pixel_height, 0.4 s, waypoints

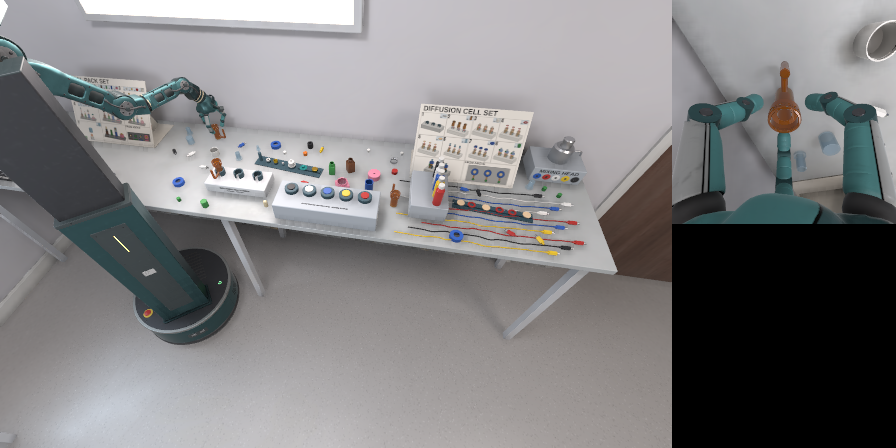R -623 920 1343, 0 100 0, -84 0 -54, 56, tips 0 -36 152, 32 18 152, -31 18 152. Base. Camera 986, -3 79 62, 100 3 0

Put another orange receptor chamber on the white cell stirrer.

R213126066500500500486t500507500i493496500m507496500 B500500500
